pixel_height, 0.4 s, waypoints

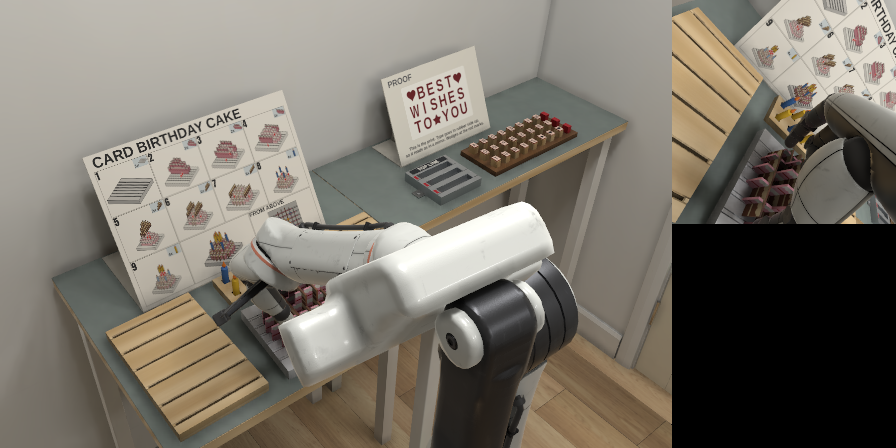R -101 899 888, 24 96 16, -55 0 83, 72, tips 21 3 176, 21 130 178, 9 63 97, -14 57 85, -31 57 77. Base. Camera 973, 0 62 78, 100 0 0

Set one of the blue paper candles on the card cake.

R275307083500500500499t500500500i500500500m500499508r500500506l500499507 B500500500
